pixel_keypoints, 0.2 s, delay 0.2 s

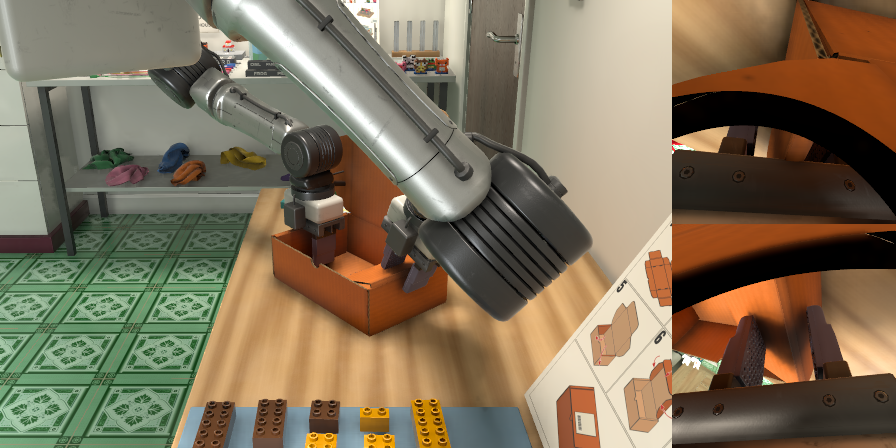R 96 63 968, -23 73 64, 58 63 -52, 38. L -35 46 1150, 2 92 39, 62 30 -73, 36. Base. Camera 510, -1 -92 -39

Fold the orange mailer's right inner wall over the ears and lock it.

R566477552552584521576605515 L475447503486558503466540503 B500500500
